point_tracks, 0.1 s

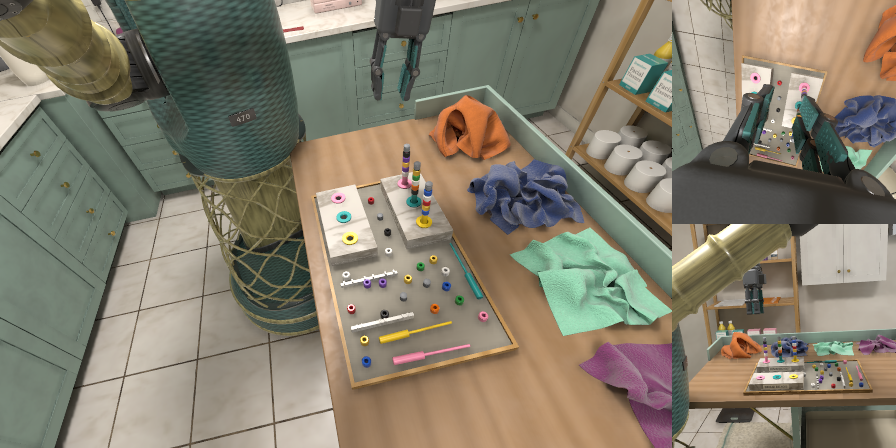R 99 -249 599, -5 69 72, 100 -1 7, 37. Camera 1383, -11 -66 -75
0: (403.1, 6.0, 0.512)
1: (374.4, 83.4, 0.597)
2: (405.8, 84.0, 0.601)

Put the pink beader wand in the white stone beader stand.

0: (412.9, 26.5, 0.503)
1: (386.4, 101.7, 0.587)
2: (402.9, 104.1, 0.587)
